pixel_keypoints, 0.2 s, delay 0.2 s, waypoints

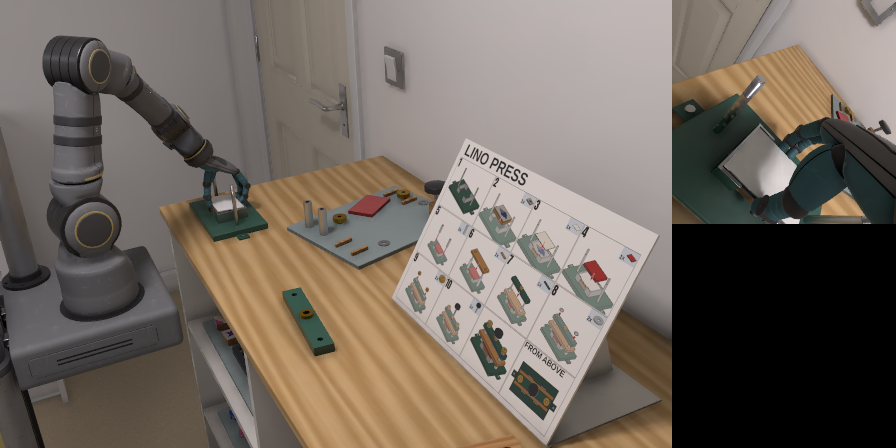R -241 -52 1679, 0 92 39, 91 -17 38, 55, tips 13 5 105, 20 73 105, 6 73 105. Base. Camera 1652, -7 -90 -43

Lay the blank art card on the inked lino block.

R385387497377469503403460499t500503500i500497500m500497500 B500500500
